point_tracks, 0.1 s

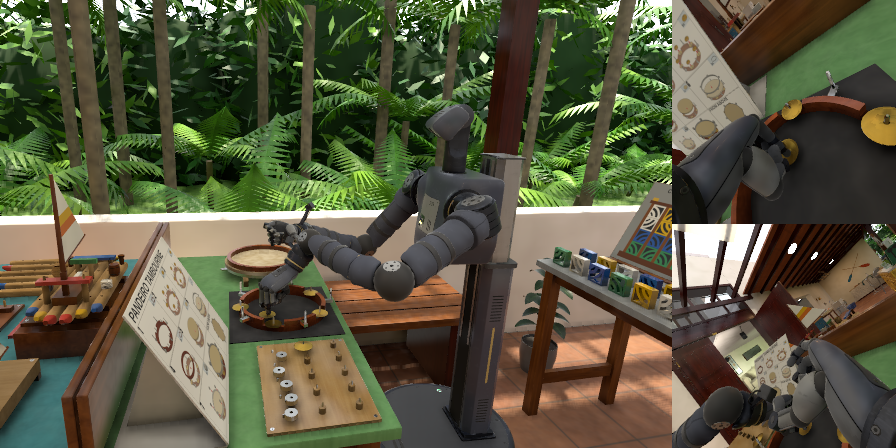R -160 35 1367, 23 26 -94, -90 -31 -31, 32, tips 15 14 108, 16 79 109, 6 44 74, -10 40 66, -21 39 59. L -182 243 1260, -5 97 26, 87 -8 48, 0, tips 21 -44 80, 16 -56 127, 6 -44 75, -10 -40 66, -22 -39 60. Base. Camera 581, 4 -96 -26
0: (278.7, 224.1, 1.480)
1: (290.9, 237.0, 1.375)
2: (275.0, 231.9, 1.359)
3: (0.015, 0.014, 0.108)
4: (0.016, 0.079, 0.109)
5: (0.006, 0.044, 0.074)
6: (-0.010, 0.040, 0.066)
7: (-0.021, 0.039, 0.059)
10: (271.5, 268.8, 1.230)
11: (274.2, 307.9, 1.265)
12: (267.5, 309.1, 1.256)
13: (0.021, -0.044, 0.080)
14: (0.016, -0.056, 0.127)
15: (0.006, -0.044, 0.075)
16: (-0.010, -0.040, 0.066)
17: (-0.022, -0.039, 0.060)
base: (0.000, 0.000, 0.000)

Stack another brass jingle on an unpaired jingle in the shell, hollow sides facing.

0: (278.6, 224.1, 1.480)
1: (290.8, 237.1, 1.376)
2: (274.9, 232.0, 1.359)
6: (-0.010, 0.040, 0.065)
10: (273.7, 269.7, 1.238)
11: (276.9, 308.5, 1.274)
12: (270.3, 309.7, 1.264)
13: (0.021, -0.045, 0.081)
14: (0.017, -0.046, 0.124)
15: (0.006, -0.043, 0.075)
16: (-0.009, -0.039, 0.067)
